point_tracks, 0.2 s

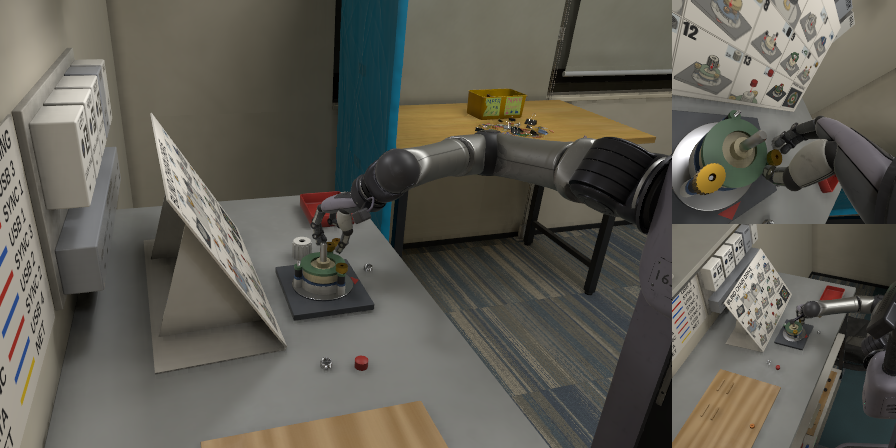R -10 34 1009, -13 86 49, -79 -39 47, 27, tips 13 20 104, 20 59 105, 5 59 105, -8 34 55. Base. Camera 546, 4 -90 -43
0: (338.5, 181.8, 0.950)
1: (339.8, 247.1, 0.998)
2: (319.3, 236.5, 1.020)
3: (0.013, 0.020, 0.104)
4: (0.020, 0.059, 0.105)
5: (0.005, 0.059, 0.105)
6: (-0.008, 0.034, 0.055)
base: (0.000, 0.000, 0.000)

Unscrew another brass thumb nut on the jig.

0: (336.1, 184.5, 0.949)
1: (336.4, 249.8, 0.997)
2: (321.3, 236.7, 1.028)
3: (0.013, 0.019, 0.105)
4: (0.019, 0.059, 0.105)
5: (0.005, 0.060, 0.105)
6: (-0.008, 0.034, 0.054)
